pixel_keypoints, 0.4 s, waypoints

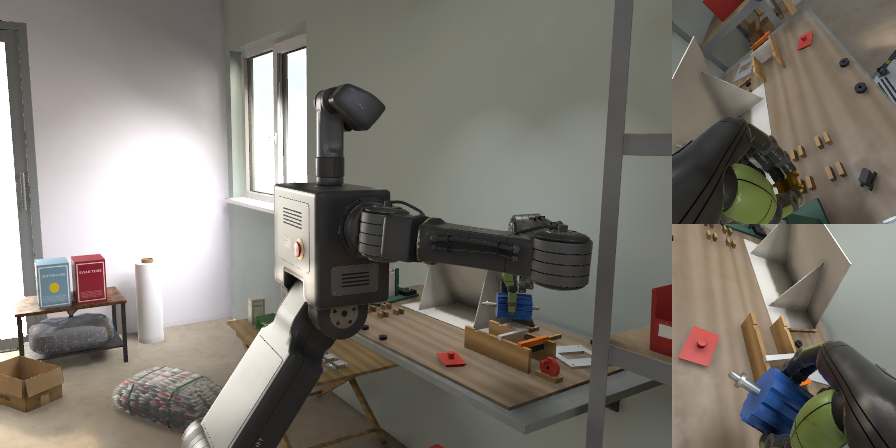R 406 188 1329, 0 99 15, 19 -15 97, 53, tips 15 14 124, 23 82 125, 6 82 125, -10 43 56, -22 42 51. L 102 126 1954, 3 99 13, -64 -8 77, 13, tips 15 -33 124, 21 -61 126, 4 -61 125, -12 -55 122, -28 -57 109. Base. Camera 571, 0 -99 -14

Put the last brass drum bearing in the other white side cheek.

R674544500673623505670613495t504542486i498478496m499477494r500500500l500500500 L523494513521545510526546517t500497499i500504499m500501500r500500500l500500500 B500500500
